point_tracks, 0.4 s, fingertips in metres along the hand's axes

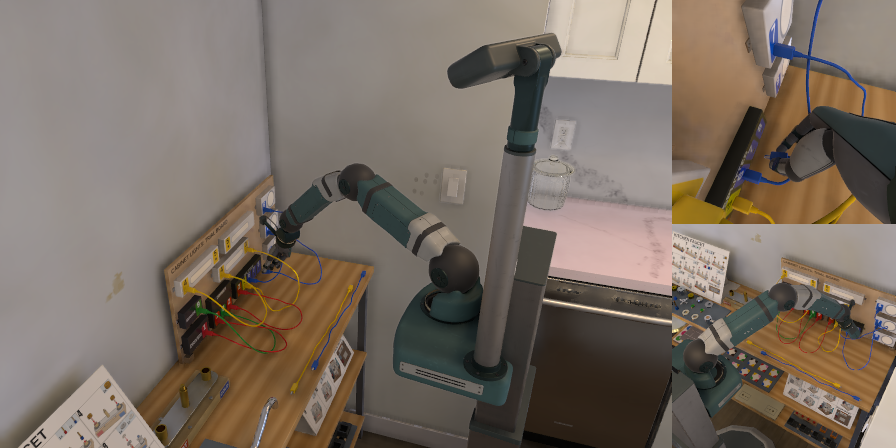R -231 153 1899, -60 79 15, 36 9 93, 1, tips 15 36 124, 16 58 125, 7 44 63. Camera 1940, 0 -89 -47
0: (286.9, 240.7, 1.881)
1: (264.3, 268.7, 1.890)
2: (267.2, 268.8, 1.909)
3 thumb: (0.015, 0.036, 0.124)
4 index: (0.016, 0.058, 0.125)
5 middle: (0.007, 0.044, 0.063)

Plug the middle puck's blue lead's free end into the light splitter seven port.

0: (285.7, 244.6, 1.888)
1: (263.2, 272.5, 1.897)
2: (266.0, 272.5, 1.916)
3 thumb: (0.017, 0.052, 0.118)
4 index: (0.019, 0.044, 0.119)
